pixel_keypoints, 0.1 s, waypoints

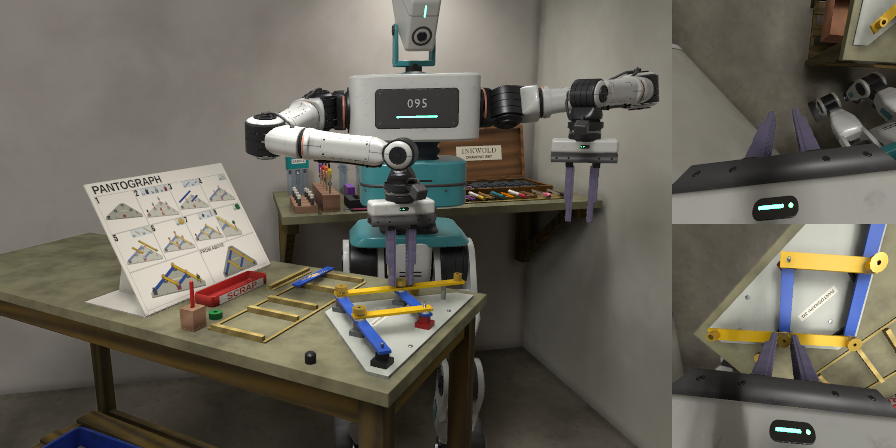R 134 114 1209, 2 98 21, -99 5 -15, 25. L 527 -17 1268, 2 98 22, -94 -6 33, 31. Base. Camera 435, -2 -98 -22

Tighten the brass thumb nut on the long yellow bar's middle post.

R563496500568580499559580502 L744404501727486500753487501 B500500500
